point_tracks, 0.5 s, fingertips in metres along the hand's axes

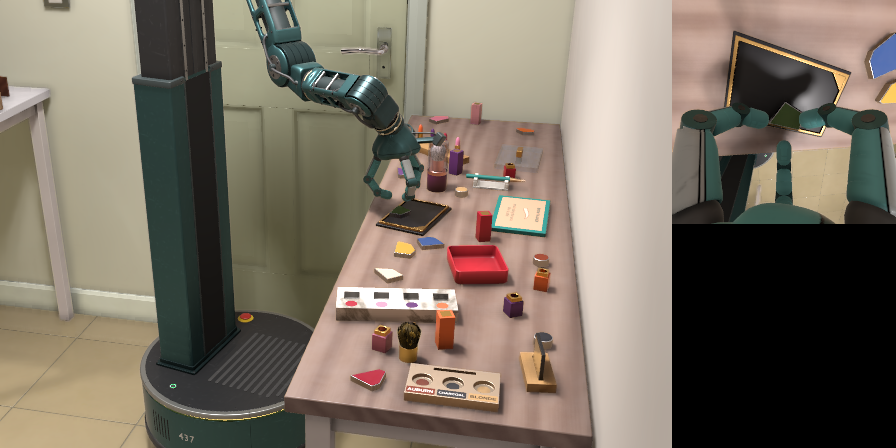R 138 -54 1756, 13 95 29, -67 30 -68, 39, tips 0 -28 137, 24 14 137, -24 14 137. Base. Camera 710, 0 -91 -41
0: (394.4, 141.5, 1.721)
1: (409.0, 193.3, 1.776)
2: (392.0, 201.1, 1.736)
3 thumb: (0.000, -0.028, 0.137)
4 index: (0.024, 0.014, 0.137)
5 middle: (-0.024, 0.014, 0.137)
base: (0.000, 0.000, 0.000)

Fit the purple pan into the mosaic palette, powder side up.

0: (377.7, 121.7, 1.786)
1: (410.1, 168.1, 1.810)
2: (394.0, 176.2, 1.770)
